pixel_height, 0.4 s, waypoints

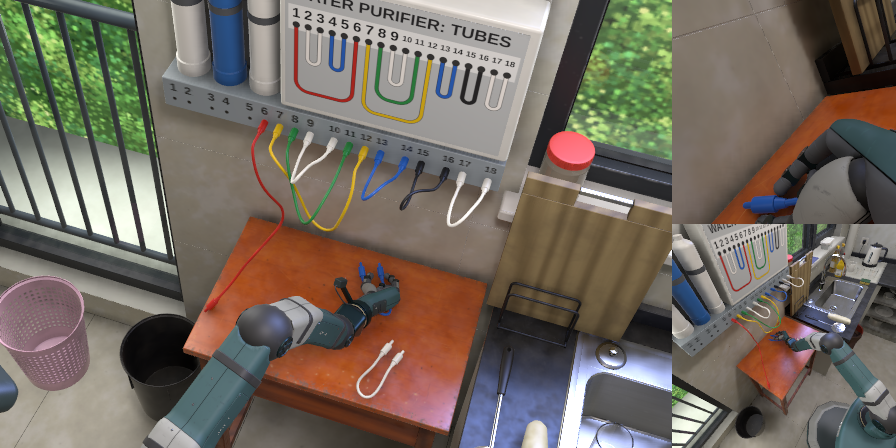R 172 1632 1169, -4 41 91, 100 4 3, 12, tips 15 27 124, 15 66 126, 6 43 76. Base. Camera 1649, 3 78 63, 100 -4 0

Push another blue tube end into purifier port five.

R380272022499499498499t499500500i500500500m501500500 B500500500
